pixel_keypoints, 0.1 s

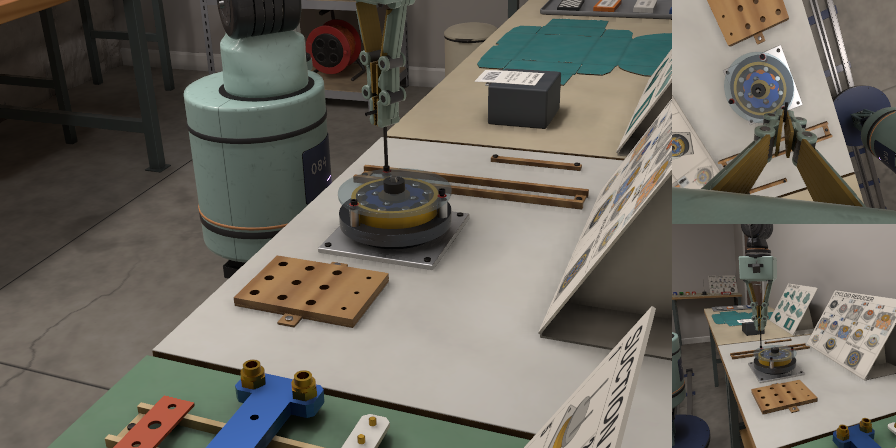R 69 -165 1311, 6 90 43, -59 -32 74, 4. Base. Camera 1413, -6 -90 -43

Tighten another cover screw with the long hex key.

R544205500549331501545326500 B500500500
